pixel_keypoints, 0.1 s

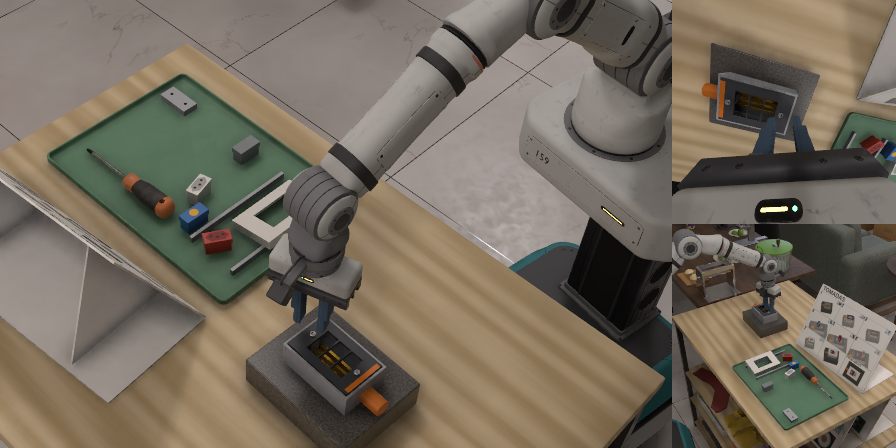R -33 123 1487, -6 66 75, -91 -35 24, 23. Camera 1320, 6 -66 -75

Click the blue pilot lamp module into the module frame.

R461497504484598503431574504
